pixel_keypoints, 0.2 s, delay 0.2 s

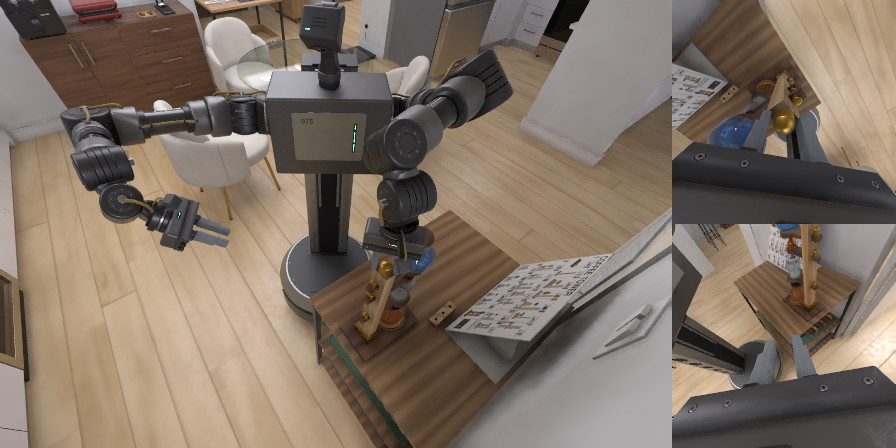R -266 30 715, 79 34 52, 9 77 -63, 24. L 107 90 647, -3 64 76, -97 -20 13, 37. Base. Camera 953, 2 -64 -77

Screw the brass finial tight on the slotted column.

R333492500 L559508500540556503556566497 B500500500
